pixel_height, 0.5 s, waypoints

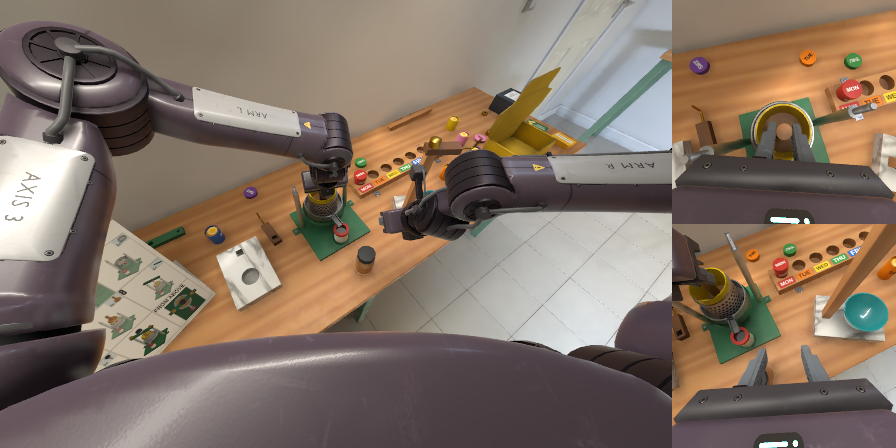R 145 470 320, -12 83 54, 98 0 20, 48. L -41 499 452, -12 86 49, 97 0 23, 21. Base. Camera 656, 0 84 54, 100 0 0

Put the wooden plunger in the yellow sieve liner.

R392218186 L322189148500500500510 B500500500
